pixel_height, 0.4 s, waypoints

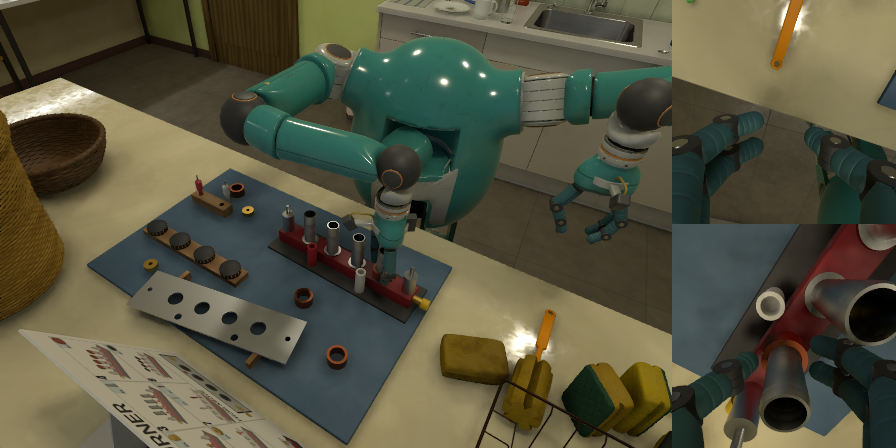R 106 610 548, 0 100 1, -6 -1 100, 40, tips 0 -29 145, 12 28 147, -12 28 146. L 438 493 541, 0 100 0, -96 0 28, 32, tips 0 25 145, 12 -24 147, -12 -24 147. Base. Camera 683, 2 67 74, 100 -2 0

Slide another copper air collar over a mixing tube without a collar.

R379234163500510500501t500500500i500500500m500500500 L577228190500500500501t500500500i500500500m500500500 B500500500
